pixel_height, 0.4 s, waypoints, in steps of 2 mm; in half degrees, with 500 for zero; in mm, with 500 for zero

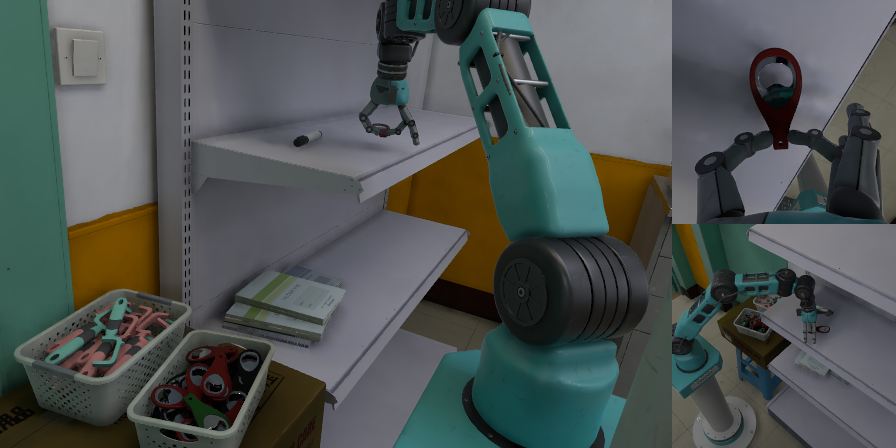R 121 172 1068, 3 98 18, 100 -4 4, 13, tips 0 -18 108, 19 68 121, 0 10 109, -19 66 122. Camera 1299, 3 34 94, 100 -10 0

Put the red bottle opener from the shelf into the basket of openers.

R356134571497450488487t500509496i500500500m500486491r500500500
